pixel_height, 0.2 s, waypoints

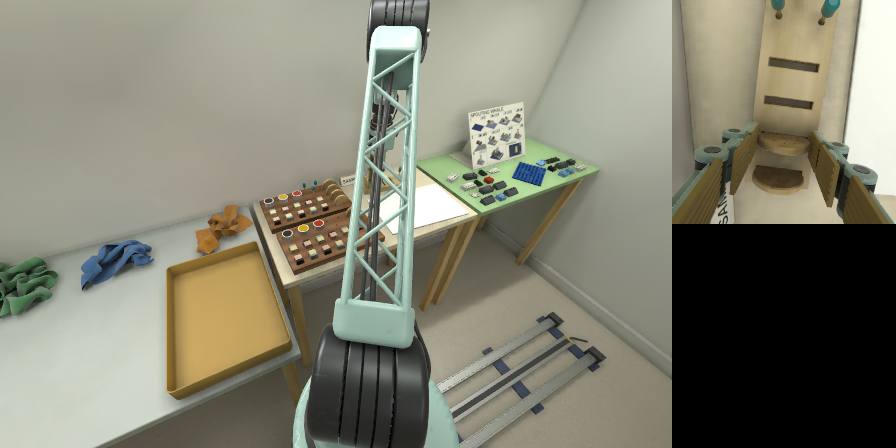R 182 679 1075, 0 100 0, 28 0 -96, 60. Base. Camera 738, 0 67 74, 100 0 0

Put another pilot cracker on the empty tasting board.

R374176064500500500499 B500500500
